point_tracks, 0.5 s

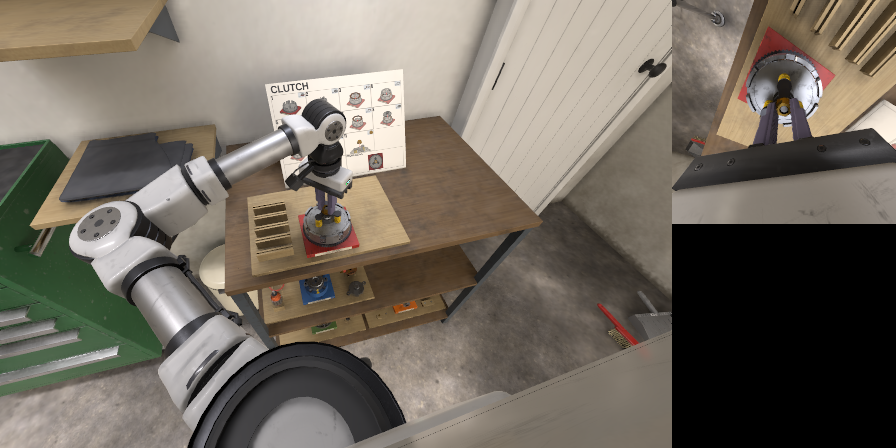R -23 -43 658, 0 64 77, -85 -40 33, 18. Camera 595, 0 -64 -77
0: (324.2, 166.9, 0.565)
1: (332.1, 208.7, 0.651)
2: (319.1, 202.8, 0.664)

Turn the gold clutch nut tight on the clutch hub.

0: (324.1, 167.1, 0.566)
1: (335.3, 209.2, 0.651)
2: (315.8, 202.7, 0.665)
